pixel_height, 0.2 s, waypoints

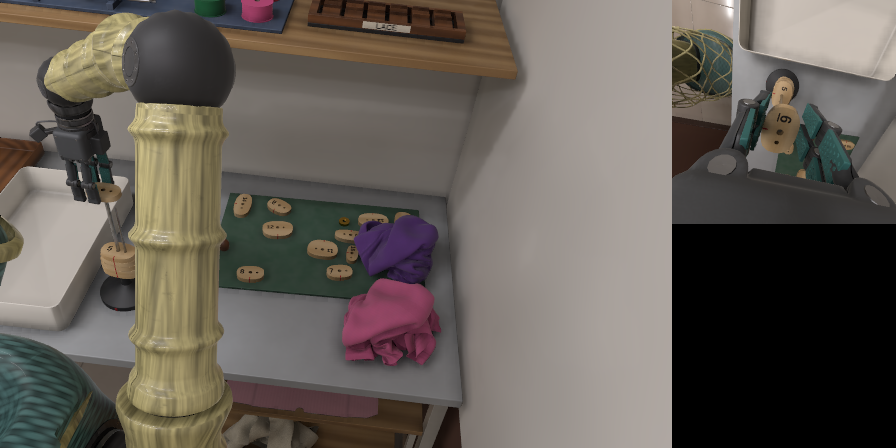R -427 746 893, 0 100 0, 18 0 98, 44. Base. Camera 1058, 5 67 74, 100 -8 0

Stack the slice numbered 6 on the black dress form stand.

R094191297500501500497 B501500500
